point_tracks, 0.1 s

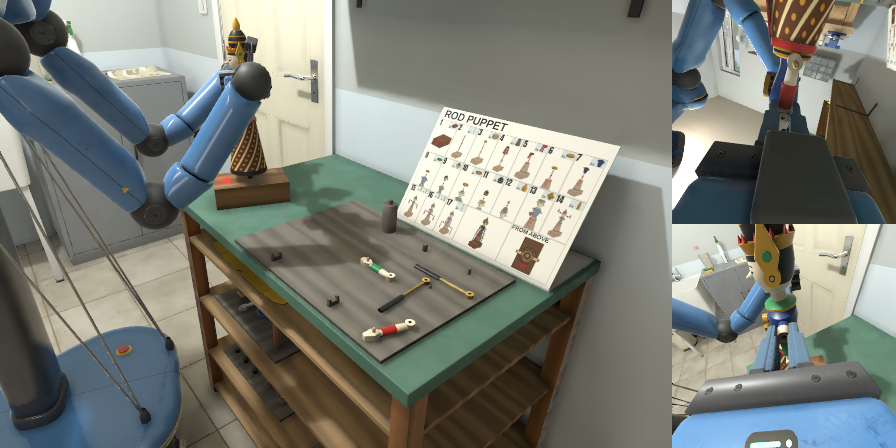R -224 -323 1105, -27 -19 94, 96 -13 24, 16. L -255 -365 1204, 27 44 -86, 96 -13 24, 16. Base. Camera 520, 0 -89 -45
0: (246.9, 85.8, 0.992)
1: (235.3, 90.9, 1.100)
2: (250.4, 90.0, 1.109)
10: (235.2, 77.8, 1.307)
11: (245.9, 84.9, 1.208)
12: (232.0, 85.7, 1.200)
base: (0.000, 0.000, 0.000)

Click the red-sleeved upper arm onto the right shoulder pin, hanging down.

0: (247.2, 86.4, 0.993)
1: (232.6, 91.6, 1.100)
2: (252.6, 90.4, 1.112)
10: (235.3, 78.2, 1.308)
11: (248.3, 85.2, 1.211)
12: (229.9, 86.3, 1.199)
